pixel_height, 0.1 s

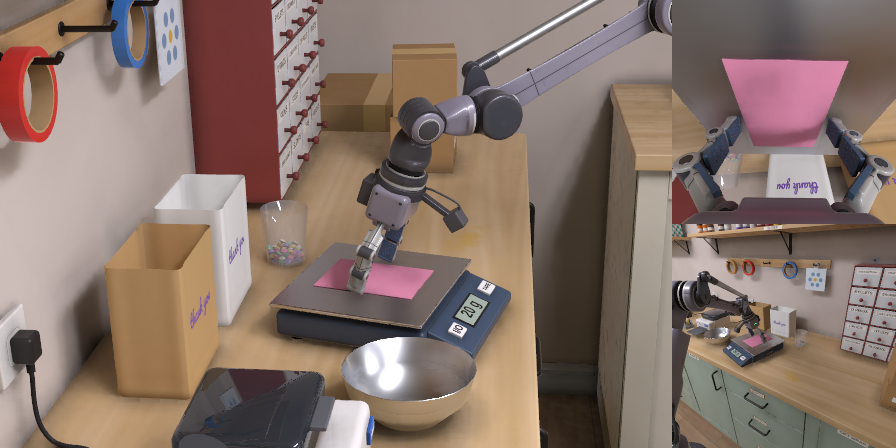R 29 615 1415, -29 95 12, -39 0 -92, 106. Camera 675, -1 36 93, 100 3 0

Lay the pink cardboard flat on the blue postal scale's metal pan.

R369272062500500500500
